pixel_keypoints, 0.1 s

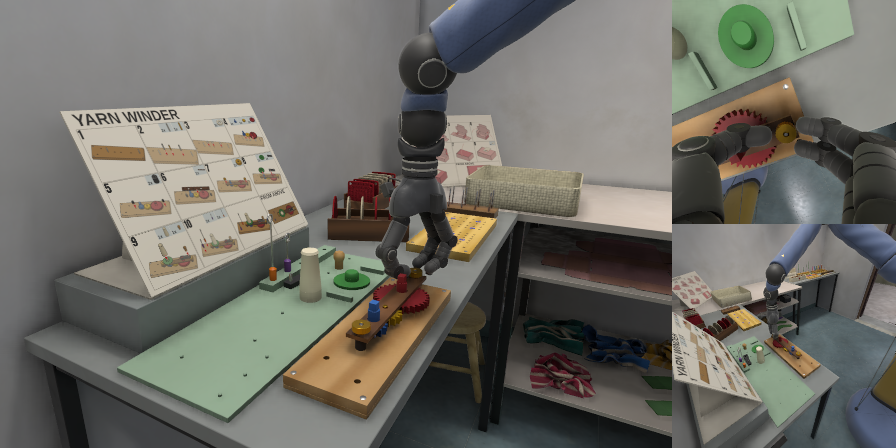R 141 88 805, 0 96 29, 82 -17 55, 27, tips 0 -26 159, 15 23 160, -15 24 160. Base. Camera 373, 0 -96 -29

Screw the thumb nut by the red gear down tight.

R580479502569578503585571500t500500500i500500500m500500500 B500500500
